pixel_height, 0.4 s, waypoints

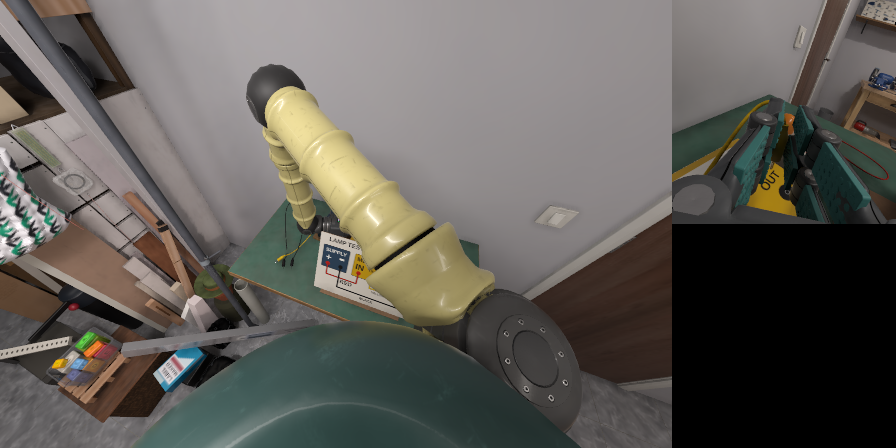R 123 664 566, 100 9 0, 0 -1 -100, 12. Base. Head -34 49. Camera 815, 0 75 66, 100 0 0

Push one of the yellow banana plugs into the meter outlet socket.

R367235131501500493489 B500500500 E501500
